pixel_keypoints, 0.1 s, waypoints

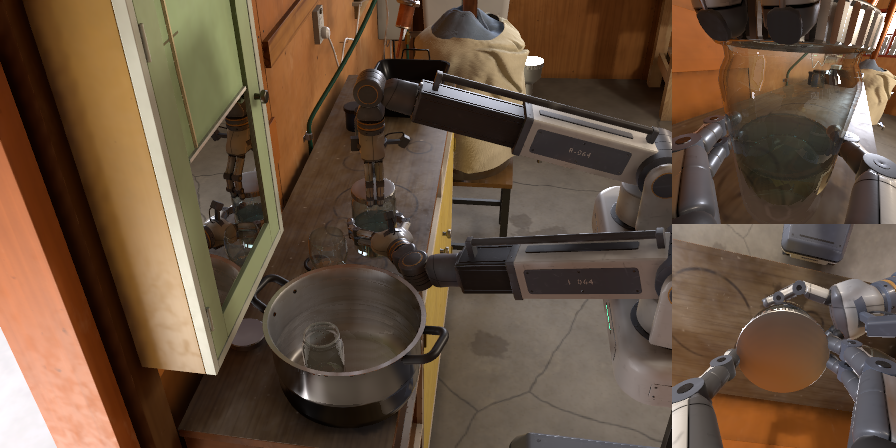R 85 -83 1589, 6 82 57, 3 57 -82, 91, tips 0 -56 146, 12 51 147, -12 52 146. L 90 -7 1642, -32 -42 85, 94 -25 23, 94, tips 0 57 146, 12 -54 147, -12 -54 147. Camera 1013, -7 -82 -57

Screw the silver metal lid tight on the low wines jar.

R534376500550434487520458513t500540495i500468497m500468497 L556528500556487499517502501t500466498i500532497m500533497
